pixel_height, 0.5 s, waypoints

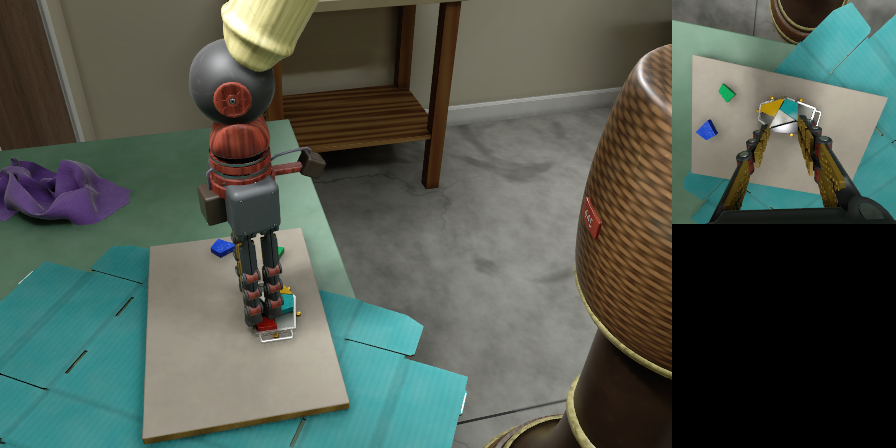R -99 536 560, 0 100 -1, 44 0 -90, 45. Camera 584, 0 61 79, 100 0 0

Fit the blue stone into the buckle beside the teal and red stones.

R252287054500500500507
